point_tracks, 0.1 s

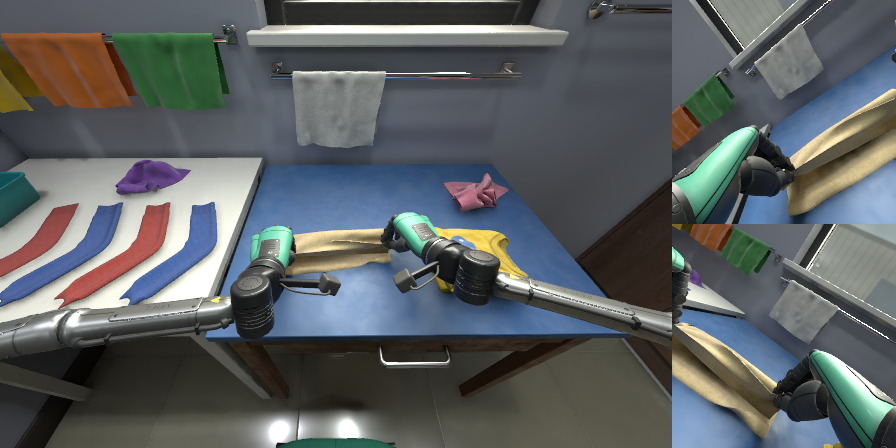R 118 37 554, -25 28 93, -24 -95 22, 0, tips 16 40 125, 22 49 125, 5 47 126, -13 47 122, -27 49 109. L -101 61 532, 1 28 96, 9 95 -28, 0, tips 15 -40 125, 21 -50 125, 2 -49 124, -13 -47 122, -28 -49 109. Base. Head 0 33. Camera 1219, 0 -70 -71
0: (415.1, 224.6, 0.443)
1: (387.3, 243.1, 0.552)
2: (384.8, 234.8, 0.556)
3: (0.016, 0.040, 0.125)
4: (0.022, 0.049, 0.125)
5: (0.005, 0.047, 0.126)
6: (-0.013, 0.047, 0.122)
7: (-0.027, 0.049, 0.109)
10: (275.9, 238.8, 0.416)
11: (289.2, 255.3, 0.529)
12: (288.9, 246.4, 0.534)
13: (0.015, -0.040, 0.125)
14: (0.021, -0.050, 0.125)
15: (0.002, -0.049, 0.124)
16: (-0.013, -0.047, 0.122)
17: (-0.028, -0.049, 0.109)
base: (0.000, 0.000, 0.000)
head: (-0.001, 0.577)

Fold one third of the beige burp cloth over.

0: (415.6, 225.8, 0.443)
1: (388.2, 243.7, 0.552)
2: (385.8, 235.4, 0.557)
3: (0.021, 0.078, 0.103)
4: (0.018, 0.027, 0.115)
5: (0.005, 0.036, 0.119)
7: (-0.028, 0.049, 0.109)
10: (275.9, 239.8, 0.416)
11: (288.7, 255.8, 0.528)
12: (288.3, 246.6, 0.534)
13: (0.020, -0.080, 0.102)
14: (0.019, -0.027, 0.114)
15: (0.005, -0.040, 0.119)
16: (-0.013, -0.048, 0.122)
17: (-0.028, -0.050, 0.109)
